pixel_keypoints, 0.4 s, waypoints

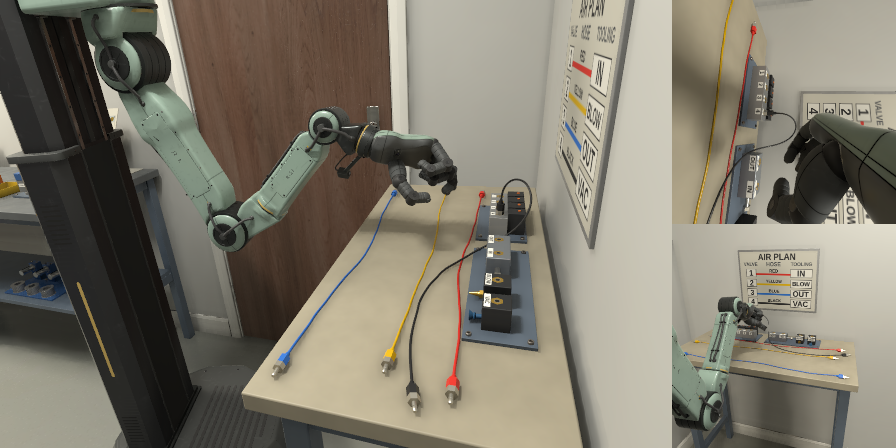R 196 -50 811, 44 80 -42, 90 -36 25, 14, tips 22 33 129, 23 80 131, 8 52 89, -13 49 80. Camera 411, -9 -92 -39

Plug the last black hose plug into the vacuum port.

R554406311570510347590499336t499500500m500500500r500500500
